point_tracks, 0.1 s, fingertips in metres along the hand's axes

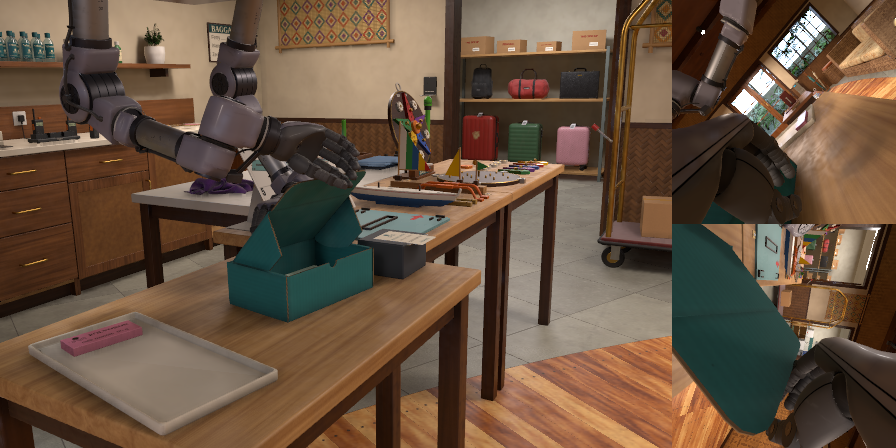R 13 -74 1076, 82 55 -16, 35 -27 90, 18, tips 15 30 124, 22 63 125, 5 63 125, -12 64 122, -32 65 109. L -149 51 1331, -9 95 -29, 50 30 81, 18, tips 15 -30 124, 22 -63 125, 5 -63 125, -12 -64 122, -32 -64 110. Base. Camera 406, -2 -98 -22
0: (286.5, 142.7, 1.095)
1: (338.9, 182.2, 1.059)
2: (346.5, 177.7, 1.093)
3 thumb: (0.015, 0.030, 0.124)
4 index: (0.022, 0.063, 0.125)
5 middle: (0.005, 0.063, 0.125)
6 ring: (-0.012, 0.064, 0.122)
7 little: (-0.032, 0.065, 0.109)
10: (271.7, 193.7, 1.366)
11: (270.1, 249.2, 1.346)
12: (259.6, 244.5, 1.315)
13 thumb: (0.015, -0.030, 0.124)
14 index: (0.022, -0.063, 0.125)
15 middle: (0.005, -0.063, 0.125)
16 ring: (-0.012, -0.064, 0.122)
17 little: (-0.032, -0.064, 0.110)
base: (0.000, 0.000, 0.000)

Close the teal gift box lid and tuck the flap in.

0: (286.4, 142.8, 1.096)
1: (339.0, 182.3, 1.059)
2: (346.6, 177.8, 1.093)
3 thumb: (0.015, 0.031, 0.124)
4 index: (0.022, 0.064, 0.125)
7 little: (-0.031, 0.065, 0.109)
10: (260.8, 203.9, 1.345)
11: (260.5, 260.4, 1.327)
12: (249.7, 256.3, 1.296)
17 little: (-0.031, -0.064, 0.110)
